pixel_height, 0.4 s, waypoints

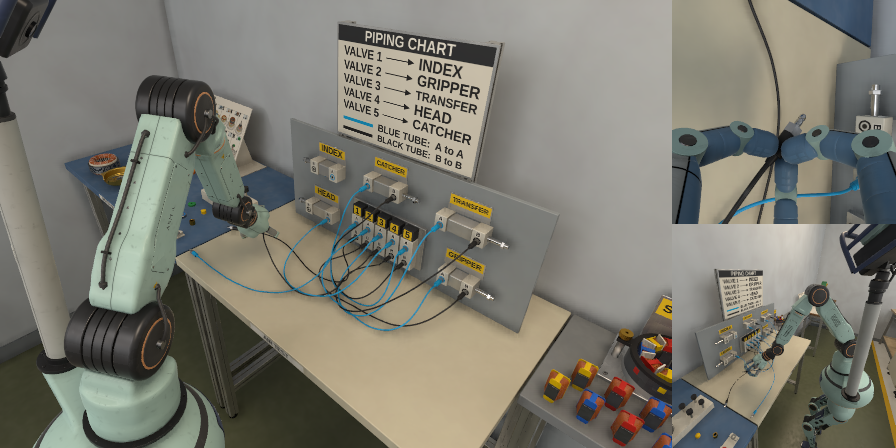R -211 706 1053, 15 70 70, 86 -44 26, 7, tips 0 -14 133, 6 3 129, -10 8 133. Base. Camera 799, 0 55 84, 100 0 0

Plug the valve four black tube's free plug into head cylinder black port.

R284216096505549514493t500504497i499499500m505495496
